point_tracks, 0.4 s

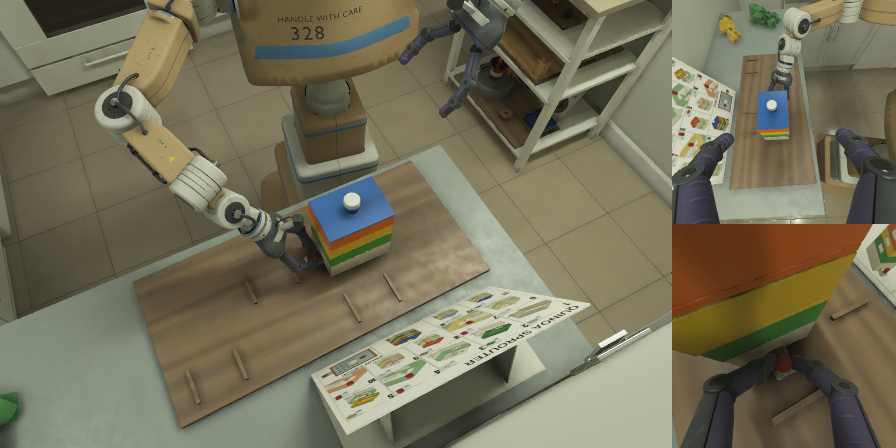R -54 68 1044, 61 41 68, -4 87 -49, 11, tips 0 -15 146, 0 13 146. L 147 -231 800, -59 62 52, -43 -78 45, 112, tips 0 65 146, 0 -64 147. Base. Camera 988, -1 -49 -87
0: (269.9, 232.5, 0.962)
1: (310.0, 248.3, 1.051)
2: (309.0, 261.7, 1.036)
3: (0.000, -0.015, 0.146)
4: (0.000, 0.013, 0.146)
10: (480.1, 19.5, 0.737)
11: (405.5, 55.4, 0.829)
12: (446.9, 108.6, 0.770)
13: (0.000, 0.065, 0.146)
14: (0.000, -0.064, 0.147)
base: (0.000, 0.000, 0.000)

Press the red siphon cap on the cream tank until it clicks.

0: (269.5, 232.9, 0.963)
1: (309.6, 248.3, 1.052)
2: (308.6, 262.4, 1.036)
3: (0.000, -0.018, 0.146)
4: (0.000, 0.015, 0.146)
10: (480.2, 19.3, 0.737)
11: (405.6, 55.2, 0.830)
12: (447.0, 108.4, 0.770)
